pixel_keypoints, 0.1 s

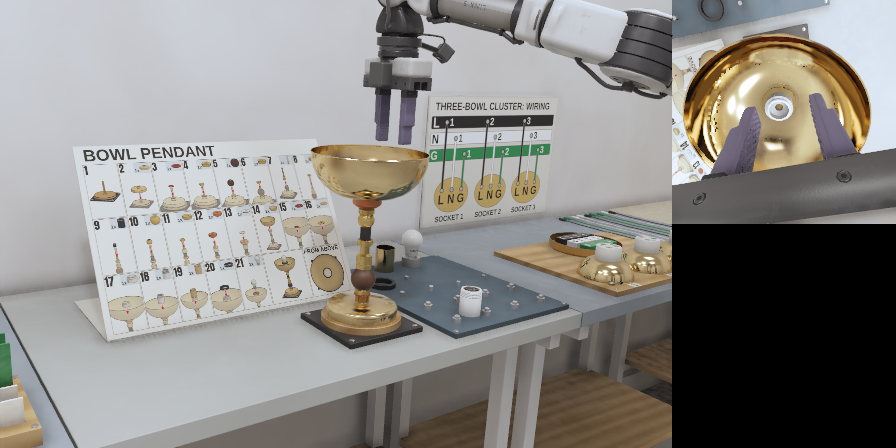R 92 -143 1081, -4 97 23, 60 21 -77, 44. Base. Camera 425, 4 -97 -23

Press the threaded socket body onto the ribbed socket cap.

R593253512571363511603370512 B500500500
